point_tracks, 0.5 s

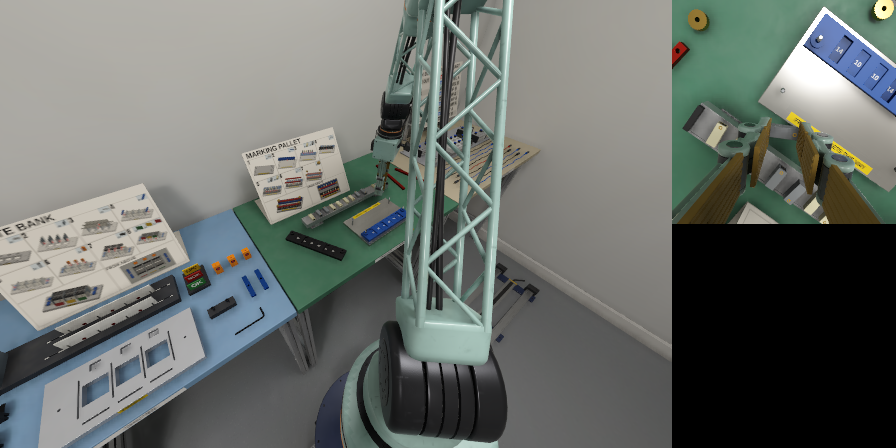R 194 -160 1025, 0 70 72, -41 66 -64, 33. Camera 717, 0 -70 -72
0: (383.6, 162.2, 0.938)
1: (381.1, 183.1, 1.041)
2: (377.7, 189.8, 1.008)

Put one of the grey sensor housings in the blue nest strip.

0: (393.7, 168.1, 0.909)
1: (393.8, 191.8, 0.999)
2: (383.6, 193.6, 0.990)
